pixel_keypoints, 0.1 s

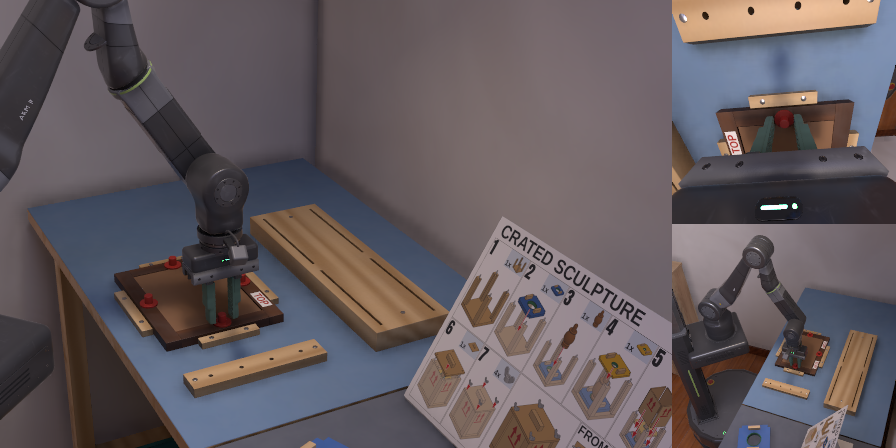R -183 141 1702, -2 90 43, -87 20 -45, 28. Base. Camera 905, 3 -90 -43

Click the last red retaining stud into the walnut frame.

R383512494 B500500500
